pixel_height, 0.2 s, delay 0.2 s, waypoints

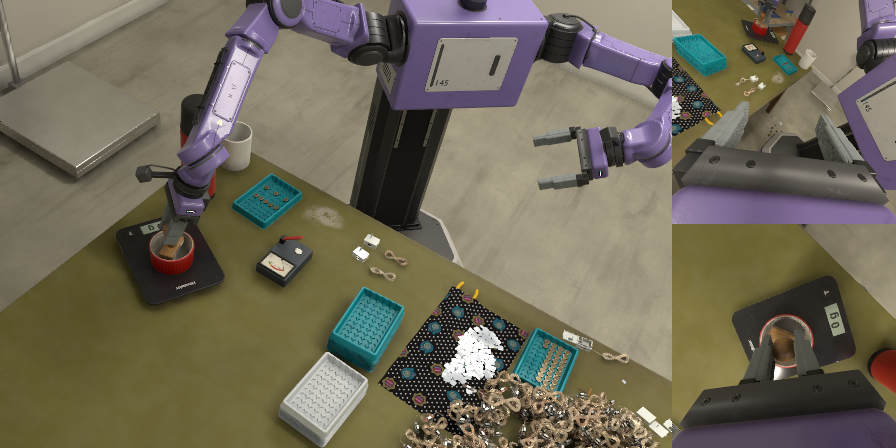R -190 1063 943, -31 94 -11, -33 0 94, 30. L 551 887 1072, -87 47 13, 0 -28 96, 94. Camera 1168, 10 72 68, 99 -14 0

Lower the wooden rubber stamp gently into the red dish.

R168237087500500500470 L541161281
